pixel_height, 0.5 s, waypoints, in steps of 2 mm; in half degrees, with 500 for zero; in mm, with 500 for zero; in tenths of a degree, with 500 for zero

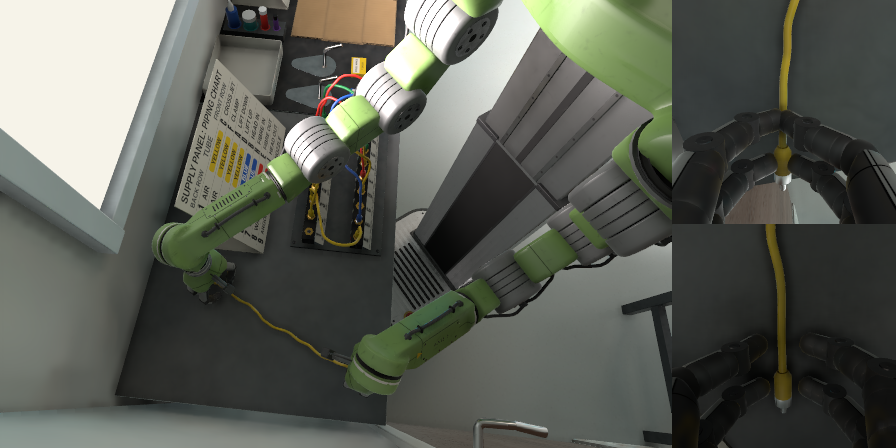R -255 960 244, 4 100 -3, -58 0 -82, 22, tips 18 -19 147, 18 19 146, -18 19 146, -18 -19 146. L 78 927 50, -4 100 2, 32 0 95, 0, tips 18 2 146, 18 -7 147, -18 -11 146, -18 10 146. Base. Camera 1776, 3 92 39, 100 -3 0

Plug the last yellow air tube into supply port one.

R218283406500500500490t500505500i500495500m500496500r500504500 L358369424500500500500t500465473i500547459m500546463r500455465 B500500500
